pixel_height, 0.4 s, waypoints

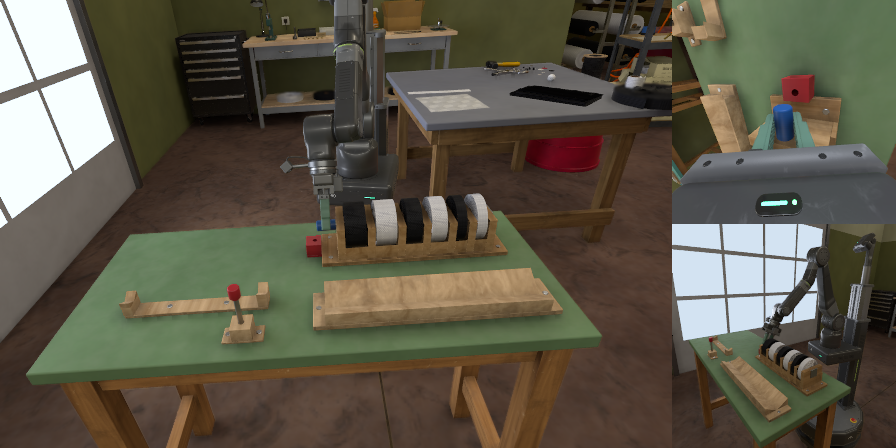R -50 501 840, 1 90 -45, -4 45 89, 25. Base. Camera 580, -3 51 86, 100 5 0

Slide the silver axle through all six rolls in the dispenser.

R325224077501500500511 B500500500
